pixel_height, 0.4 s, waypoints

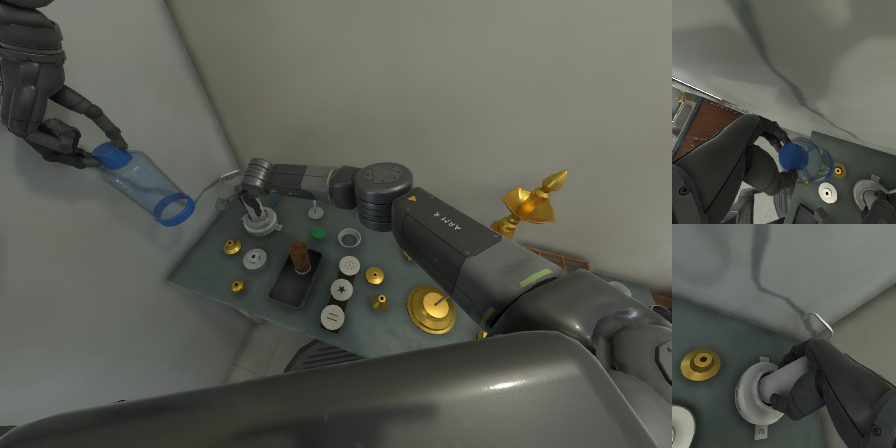R -267 563 458, -1 100 1, -73 -1 68, 38, tips 14 21 124, 21 72 125, 3 75 125, -13 68 122, -28 79 109. L -389 235 317, 19 97 12, 83 -22 51, 34, tips 14 -21 124, 24 -72 126, 6 -69 125, -10 -43 56, -22 -42 50. Base. Head -8 55. Camera 649, 0 82 58, 100 0 0

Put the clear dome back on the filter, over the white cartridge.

R252207089499500499485t504538486i499479495m501488498r501496499l501499500 L103148413500500500485t502485497i498513497m500502500r500500500l500500500 B500500500 E501500
